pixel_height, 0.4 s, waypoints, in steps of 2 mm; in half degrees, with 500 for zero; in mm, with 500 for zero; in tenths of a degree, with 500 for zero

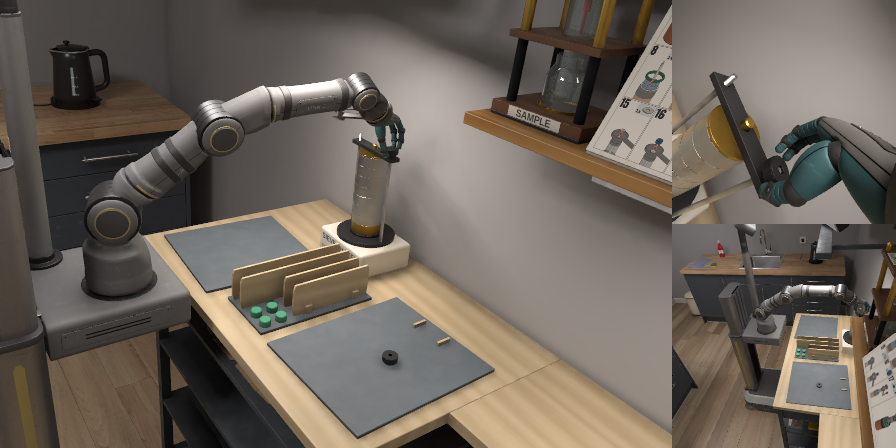R 171 492 1432, 24 96 11, 53 -23 82, 37, tips 12 14 105, 20 64 105, 6 64 105. Base. Camera 1663, 4 44 90, 100 -8 0

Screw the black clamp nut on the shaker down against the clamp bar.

R391148586496478497499t500501500i500501500m500500500 B500500500
